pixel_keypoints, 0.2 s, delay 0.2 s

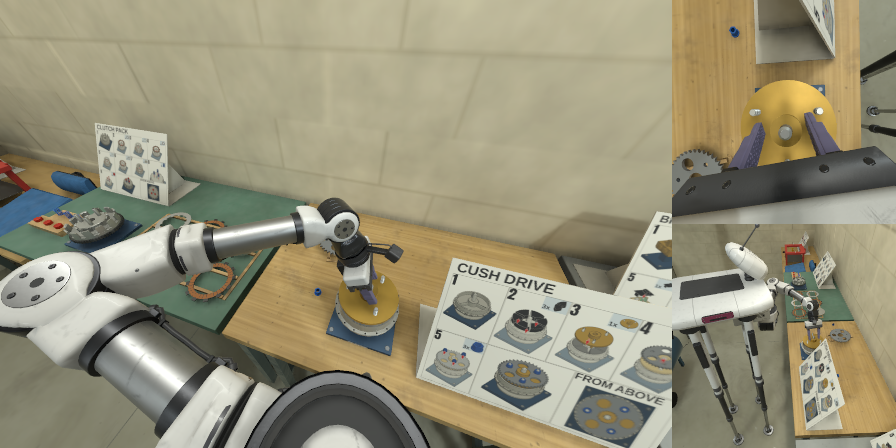R 86 151 536, 38 71 60, -14 68 -72, 56. Base. Camera 1467, 0 -73 -68

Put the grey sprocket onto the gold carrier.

R518509458531541476531581477 B500500500
